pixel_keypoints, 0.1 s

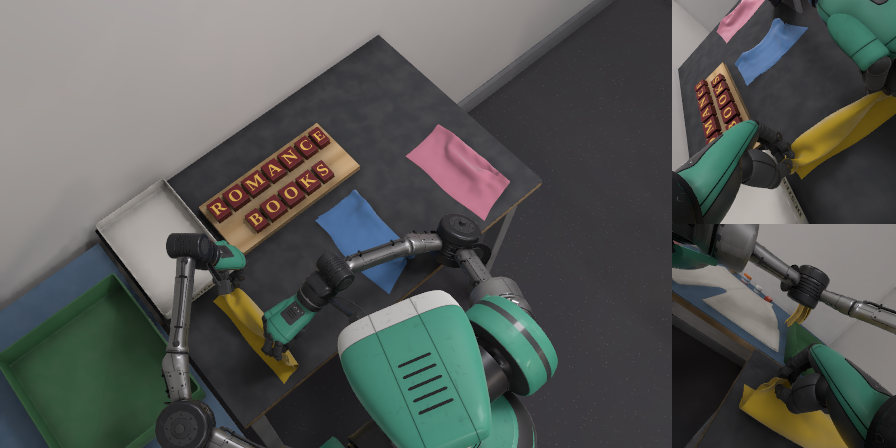R -116 263 1483, -24 62 75, -74 38 -55, 0, tips 16 43 122, 23 55 126, 6 53 124, -10 43 56, -22 42 51. L -240 133 1548, -24 62 75, -74 37 -55, 0, tips 16 -45 122, 25 -56 126, 6 -58 123, -10 -43 56, -22 -42 51. Base. Camera 1520, -4 -44 -90

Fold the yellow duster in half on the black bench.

R458642505449684504442691504t500513495i498488495m499492496r500499500l501499500 L406538514391591510399586511t501489495i497511496m500502498r500500500l500500500 B500500500
